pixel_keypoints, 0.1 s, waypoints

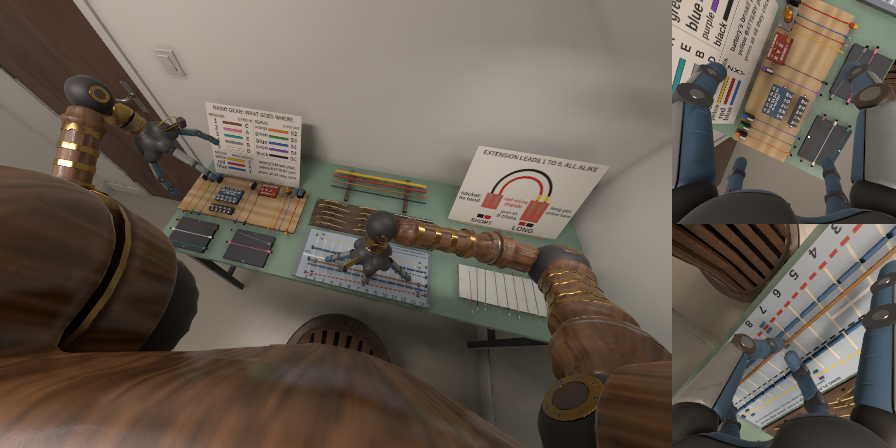R 109 164 799, -2 56 83, 24 -80 54, 10, tips 0 -15 178, 143 0 161, 0 15 178, -143 0 161. L -487 -201 775, 31 36 88, 79 42 -45, 195, tips 0 110 179, 110 0 179, 0 -110 179, -110 0 179. Base. Camera 1635, 0 -50 -87

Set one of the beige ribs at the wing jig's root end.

R534544488530570494530562486t500504498i502500498m500493496r498500498 L325377500 B501500501
